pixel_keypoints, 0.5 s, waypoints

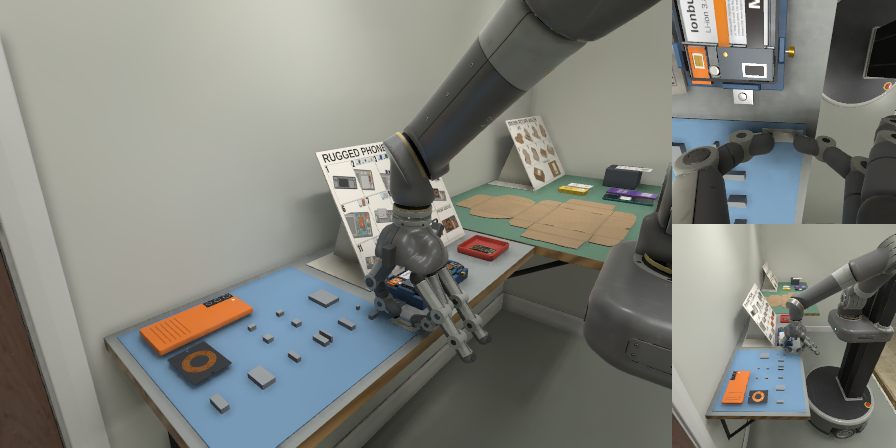R 119 163 654, 1 94 33, 72 22 -66, 21, tips 0 -24 157, 30 121 160, 0 21 160, -30 125 157. Base. Camera 1183, -1 -94 -33

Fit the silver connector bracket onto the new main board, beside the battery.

R572550504557637507579653502t500500500i500501498m500500500r500500500 B500500500
